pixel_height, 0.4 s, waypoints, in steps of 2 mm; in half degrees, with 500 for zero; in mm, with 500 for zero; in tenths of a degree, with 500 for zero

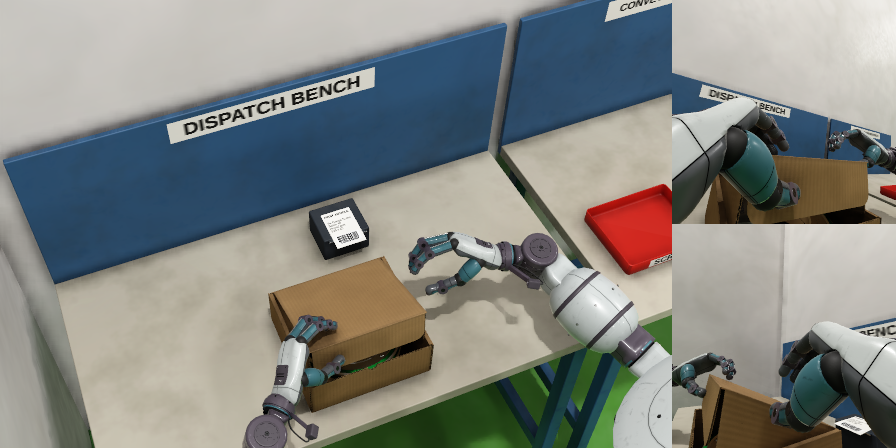R 169 1548 1176, -83 45 -33, -56 -76 35, 43, tips 21 27 153, 30 90 154, 6 91 154. L -33 1561 1016, 66 39 64, 28 67 -69, 52, tips 21 -21 153, 30 -93 155, 6 -94 154. Base. Camera 2610, -1 76 65, 100 2 0

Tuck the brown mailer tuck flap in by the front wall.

R410261535504526476498t500500501i500498500m500498500 L333356507513500505497t494497499i500499500 B500500500
